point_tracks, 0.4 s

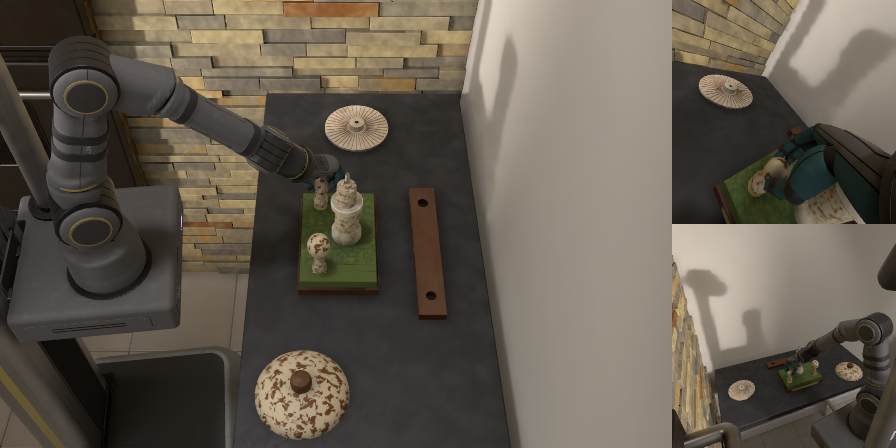R -28 -73 1369, -5 48 88, 93 -30 22, 21, tips 13 22 104, 20 55 105, 5 55 105. Base. Camera 1134, 0 -62 -79
0: (322.7, 148.2, 1.264)
1: (310.2, 187.5, 1.365)
2: (330.4, 181.3, 1.374)
3: (0.013, 0.022, 0.104)
4: (0.020, 0.055, 0.105)
5: (0.005, 0.055, 0.105)
base: (0.000, 0.000, 0.000)

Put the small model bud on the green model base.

0: (322.9, 151.7, 1.271)
1: (314.0, 189.4, 1.373)
2: (326.9, 185.4, 1.379)
3: (0.016, 0.048, 0.095)
4: (0.018, 0.042, 0.101)
5: (0.005, 0.042, 0.099)
